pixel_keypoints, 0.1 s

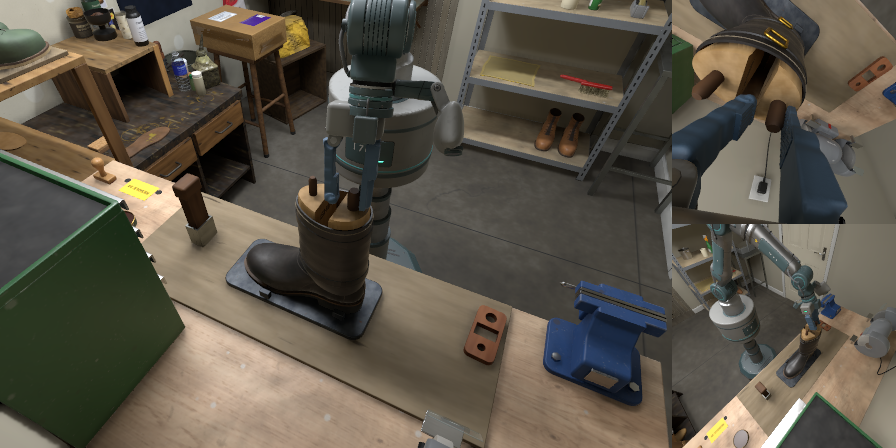R 39 -38 626, -7 92 39, 98 13 -13, 35. Base. Camera 1627, 1 -70 -72

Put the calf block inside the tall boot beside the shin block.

R533340485 B500500500
